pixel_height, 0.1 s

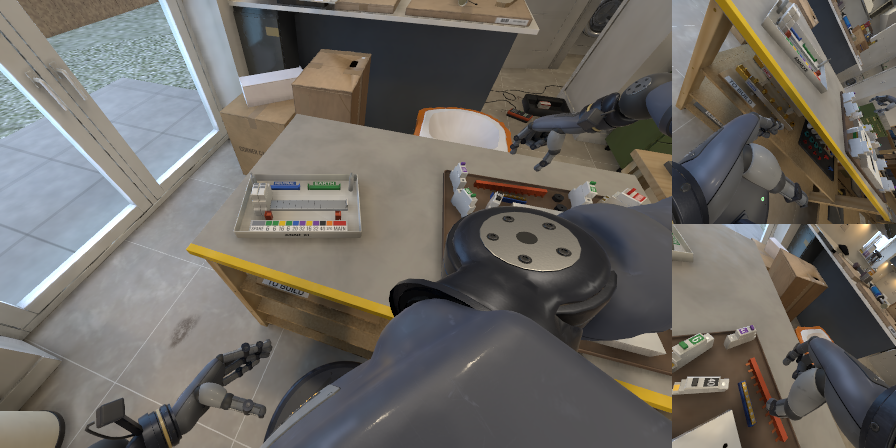R 491 406 525, 0 100 -1, -42 1 91, 39, tips 15 10 124, 15 83 125, 6 43 74, -10 40 66, -22 39 60. L -133 520 56, 98 18 9, 16 -42 -89, 96, tips 15 12 123, 21 -106 124, 4 -106 125, -13 -107 122, -28 -104 102. Base. Head -43 53. Camera 546, 0 80 61, 100 0 0

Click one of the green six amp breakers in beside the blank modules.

R553159140500531499499t500500500i500500500m500500500r500500500l500500500 L261374026 B500500500 E500500
